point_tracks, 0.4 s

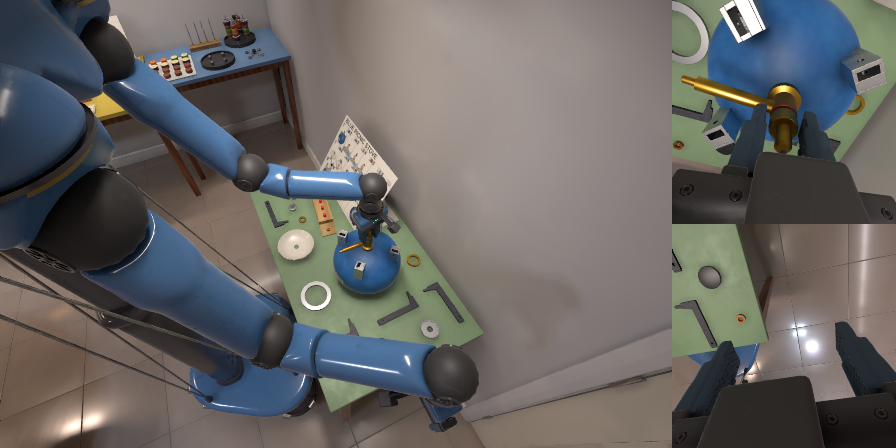R 175 349 627, 4 59 80, 40 73 -56, 94. L 102 38 976, 4 59 81, 85 -45 29, 33. Base. Camera 1046, -4 -59 -80
0: (434.1, 385.0, 0.530)
1: (406.3, 367.4, 0.659)
2: (437.7, 425.9, 0.595)
10: (369.4, 211.3, 0.879)
11: (374.3, 231.1, 0.983)
12: (360.5, 238.8, 0.968)
base: (0.000, 0.000, 0.000)

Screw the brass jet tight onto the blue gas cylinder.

0: (434.0, 384.9, 0.530)
1: (406.3, 367.4, 0.659)
2: (437.6, 425.8, 0.595)
10: (369.5, 211.1, 0.880)
11: (369.2, 230.7, 0.986)
12: (365.7, 239.1, 0.967)
